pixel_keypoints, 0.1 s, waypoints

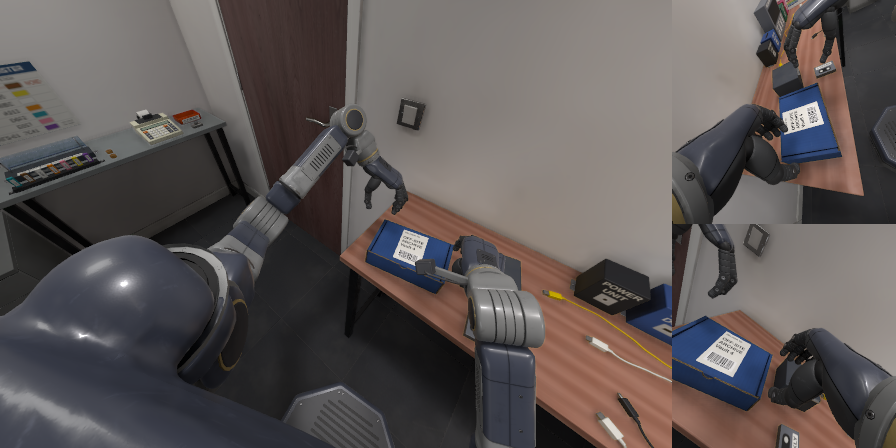R 274 87 516, 10 34 93, 46 -85 26, 54, tips 15 12 124, 21 81 125, 4 81 125, -13 82 122, -27 84 109. L 127 -47 620, -3 75 66, -97 -17 15, 54, tips 15 -12 124, 21 -81 125, 4 -82 125, -12 -82 121, -27 -84 109. Base. Camera 600, 0 -67 -74

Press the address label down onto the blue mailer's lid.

done
